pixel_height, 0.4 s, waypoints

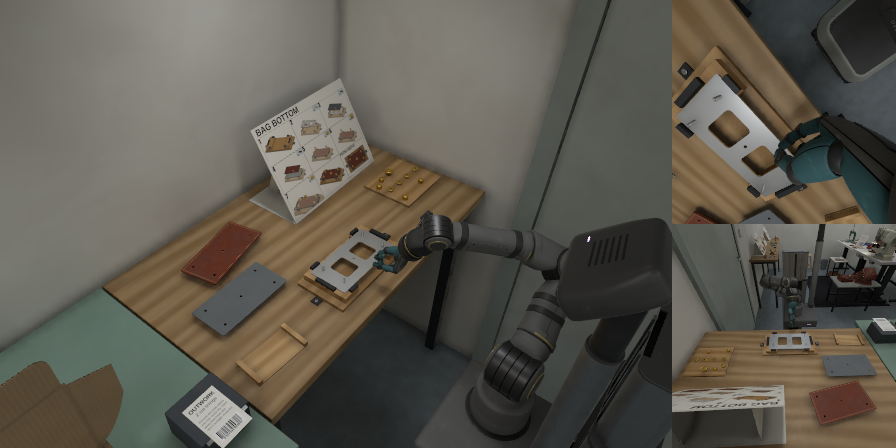R 103 901 938, -80 27 53, 18 96 -21, 0, tips 19 51 96, 18 71 105, 5 29 66. Base. Camera 1006, 1 65 76, 100 -1 0

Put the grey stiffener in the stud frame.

R309273103499503491500t499500500i500500500m500500500 B500500500
